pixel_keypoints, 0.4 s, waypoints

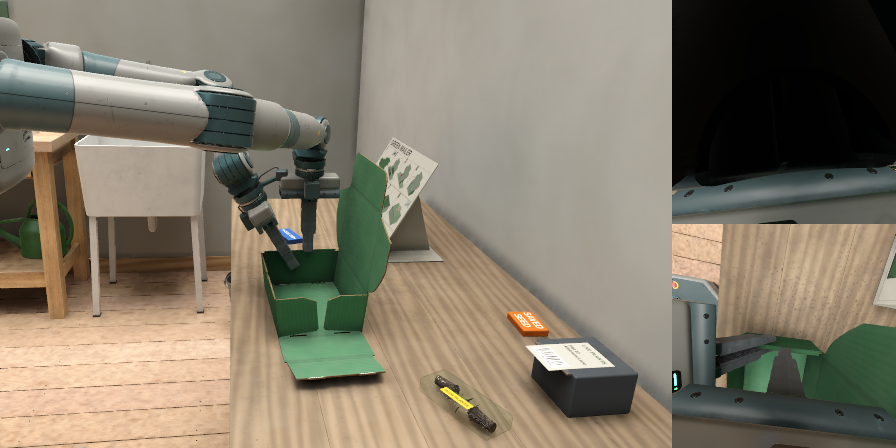R -64 50 1310, -4 95 31, 98 -3 21, 0. L -102 88 1322, 46 81 37, 22 30 -93, 8. Base. Camera 542, 5 -95 -30

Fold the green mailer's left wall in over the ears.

R472473507466548506474549507 L429511507455575509453570503 B500500500
